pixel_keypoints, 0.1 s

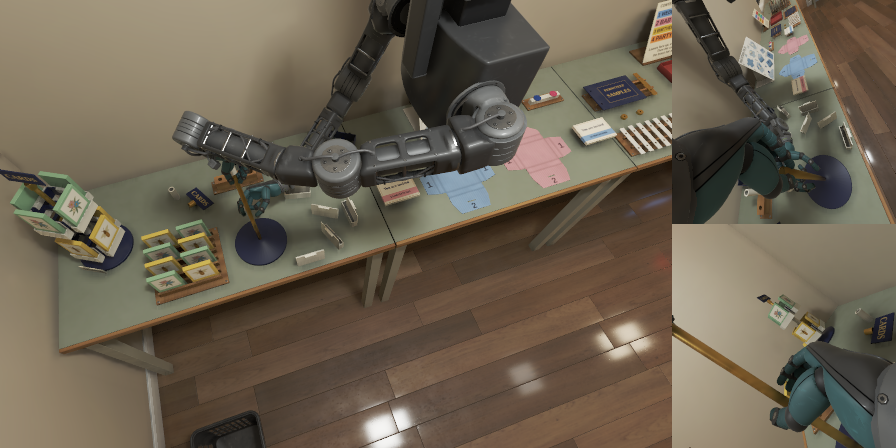R -275 -37 1291, -19 85 -48, -98 -16 10, 32, tips 15 23 124, 24 71 125, 6 70 125, -10 40 66. L -279 -126 1110, -20 61 76, -72 44 -54, 6, tips 16 -35 124, 25 -56 126, 6 -57 125, -10 -43 56. Base. Camera 1311, -1 -47 -88

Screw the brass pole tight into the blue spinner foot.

R425437500420483500408479499t500500500i500500500m500500500r500500500 L402388494396432503402431496t498484494i498509497m499507496r500500500 B500500500
